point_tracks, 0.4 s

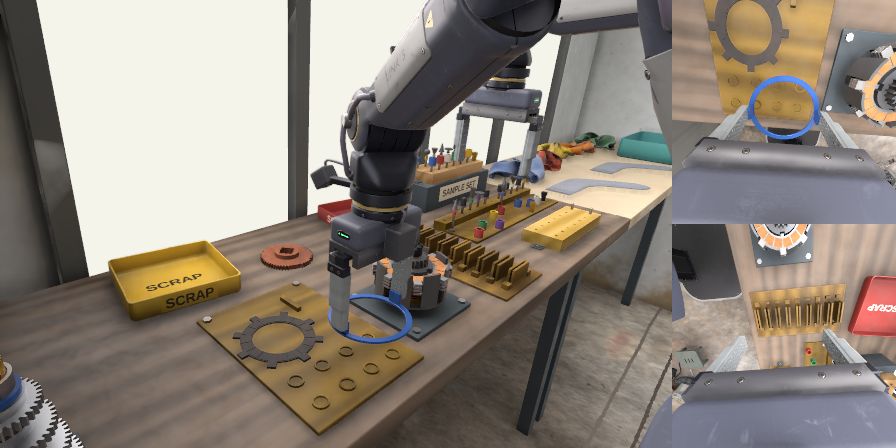R 266 -108 743, -4 93 37, -69 -29 66, 110. L 44 98 541, -4 93 37, 72 -23 66, 100. Base. Camera 377, 4 -93 -37
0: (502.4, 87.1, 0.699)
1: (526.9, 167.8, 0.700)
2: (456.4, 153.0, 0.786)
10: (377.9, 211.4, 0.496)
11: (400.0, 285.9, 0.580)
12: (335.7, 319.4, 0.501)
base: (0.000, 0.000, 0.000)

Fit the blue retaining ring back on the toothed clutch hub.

0: (502.3, 87.2, 0.699)
1: (526.8, 167.9, 0.700)
2: (456.4, 153.1, 0.786)
10: (403.5, 152.3, 0.548)
11: (420.2, 230.3, 0.625)
12: (370.7, 250.4, 0.554)
